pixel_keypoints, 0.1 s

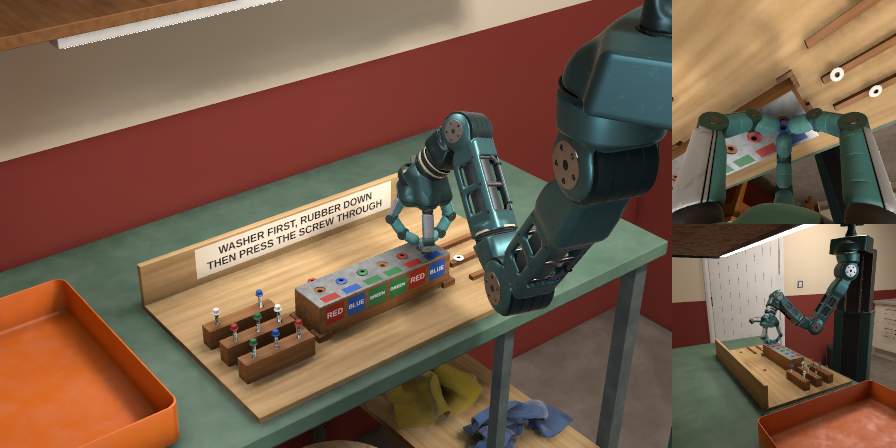R 152 39 1772, 2 87 49, 90 20 -38, 13, tips 0 -15 136, 13 7 136, -13 7 136. Base. Camera 987, -1 -87 -49

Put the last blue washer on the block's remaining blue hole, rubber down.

R587445502579534500591537503t500502498i498498499m502498498
